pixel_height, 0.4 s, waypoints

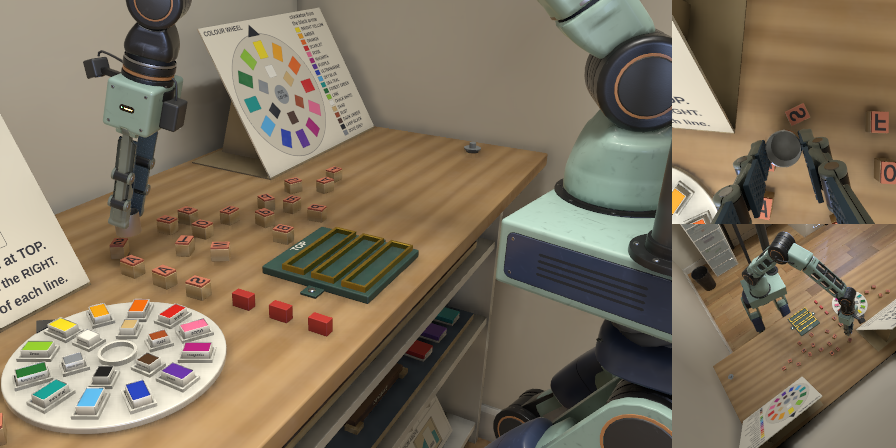R -280 346 849, -26 96 5, 18 0 98, 32. Base. Camera 435, 0 40 92, 100 0 0

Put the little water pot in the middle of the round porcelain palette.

R119254089500464501491 B500500500
